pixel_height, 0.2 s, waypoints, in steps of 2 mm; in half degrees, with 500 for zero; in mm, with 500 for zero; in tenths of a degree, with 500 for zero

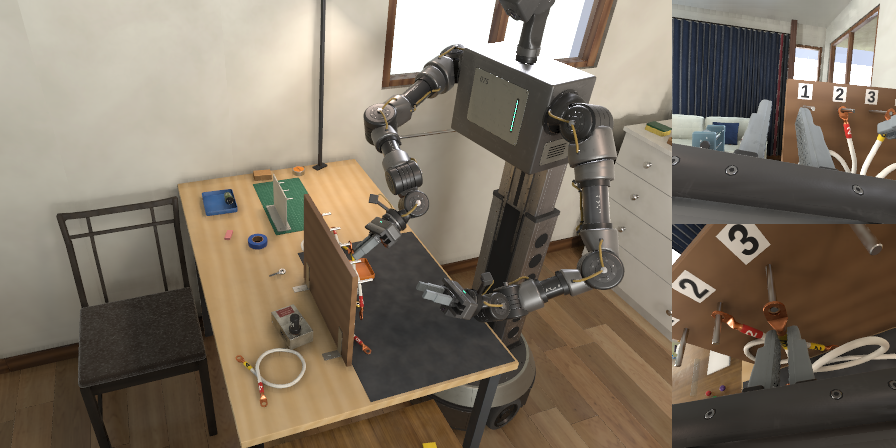R 85 903 1168, -74 47 -48, -30 40 86, 9. L 246 882 1006, -88 -42 -20, -28 14 95, 26. Base. Camera 1924, 2 57 82, 100 -3 0

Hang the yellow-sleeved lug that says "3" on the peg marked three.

R351254511500500500491 L424290521 B500500500
